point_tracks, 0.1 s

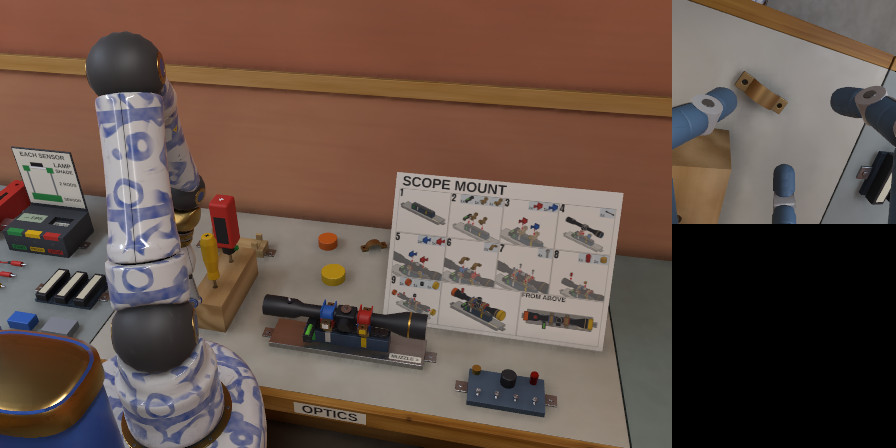R -327 158 1228, -25 87 42, -88 -38 27, 73, tips 0 -44 146, 38 22 146, -39 22 146. Base. Camera 915, -3 -82 -57
0: (171.8, 252.5, 1.177)
1: (182.8, 316.8, 1.215)
2: (143.2, 296.3, 1.241)
3: (0.000, -0.044, 0.146)
4: (0.038, 0.022, 0.146)
5: (-0.039, 0.022, 0.146)
base: (0.000, 0.000, 0.000)

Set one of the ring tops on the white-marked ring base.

0: (171.3, 260.8, 1.198)
1: (187.4, 323.3, 1.235)
2: (141.0, 311.5, 1.241)
5: (-0.038, 0.022, 0.146)
